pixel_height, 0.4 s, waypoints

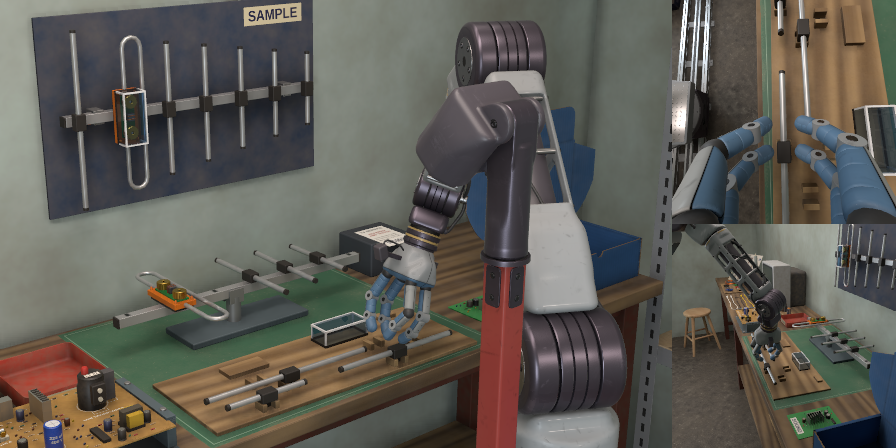R 89 731 1668, -34 90 -26, -61 0 80, 24, tips 18 -20 147, 18 20 147, -18 20 147, -18 -20 146. Base. Camera 806, 0 31 95, 100 0 0

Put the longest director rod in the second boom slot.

R390344046500500500501t500500500i500500500m500500500r500499501 B500500500
